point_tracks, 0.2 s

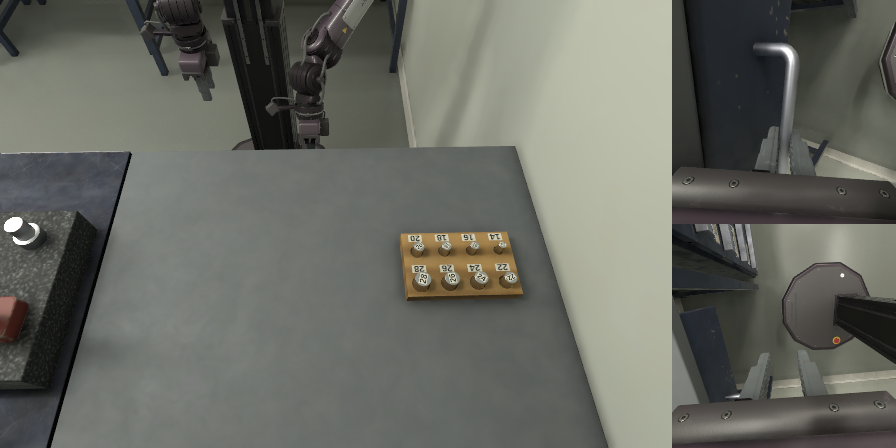R -300 -316 958, -1 49 87, 0 -87 49, 30. L -60 -150 1025, 2 86 51, -2 -50 86, 12. Base. Camera 1626, 1 -49 -87
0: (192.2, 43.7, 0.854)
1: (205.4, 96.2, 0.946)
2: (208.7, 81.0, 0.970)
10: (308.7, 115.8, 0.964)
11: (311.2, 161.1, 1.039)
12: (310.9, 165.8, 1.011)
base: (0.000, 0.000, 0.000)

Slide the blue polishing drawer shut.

0: (192.0, 43.7, 0.854)
1: (205.4, 96.1, 0.946)
2: (208.6, 80.9, 0.971)
10: (307.4, 118.3, 0.961)
11: (309.4, 164.6, 1.029)
12: (309.1, 167.6, 1.011)
